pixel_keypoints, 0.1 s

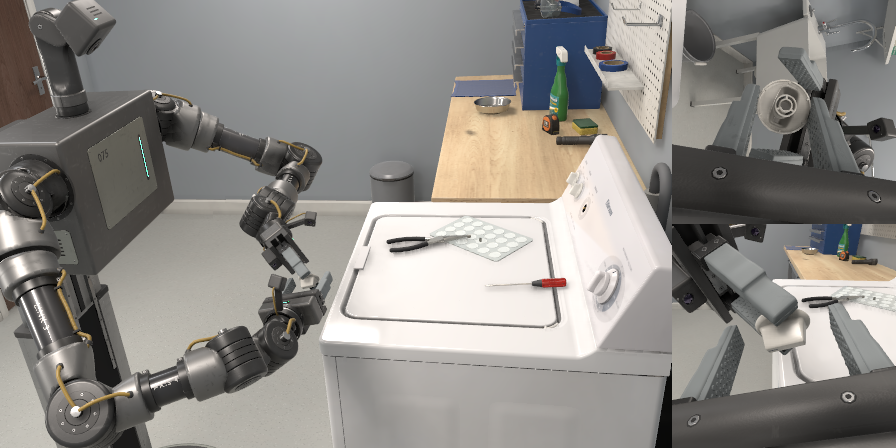R -53 113 1259, 28 -46 84, 90 -19 -40, 70. L -55 105 1264, 52 57 -64, -36 -53 -77, 40. Camera 775, -9 -90 -43

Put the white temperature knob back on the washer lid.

R444658473 L443524500465569501476588498
